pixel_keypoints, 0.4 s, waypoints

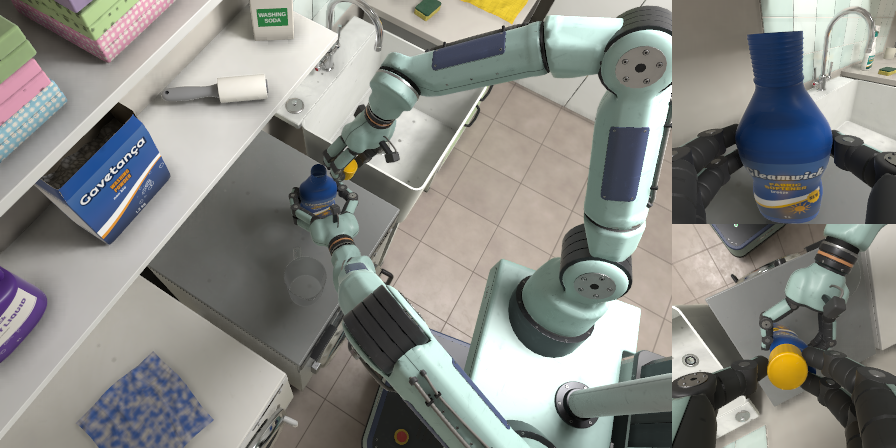R 29 -132 1096, -29 41 87, -82 35 -44, 32, tips 0 -26 176, 15 28 178, -15 28 178. L -44 -78 1240, -30 -69 66, 95 -26 16, 86, tips 0 55 176, 15 -53 178, -15 -53 178. Camera 1269, 5 -40 -91

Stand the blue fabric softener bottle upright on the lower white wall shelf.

R535351509519390505510403509t500529487i500476492m500477492 L517494519518440516485453519t500468495i500528496m500528496
